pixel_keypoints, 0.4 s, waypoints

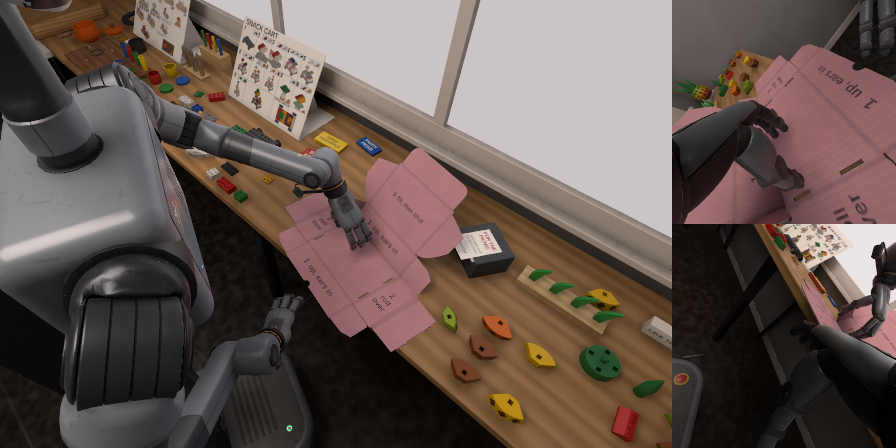R -134 282 997, 15 53 83, 10 -85 53, 96, tips 17 -36 107, 32 130 106, 6 131 108, -21 131 104. L 31 27 1086, 9 51 86, -56 -68 47, 69, tips 17 -5 125, 27 -90 125, 6 -91 124, -17 -93 121. Base. Camera 1710, 0 -62 -79

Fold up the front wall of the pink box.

R434637501t500499499i500500500m500500499r500499500 L507479500500496502520532498t500505499i500497500m500497501r500500500 B500500500
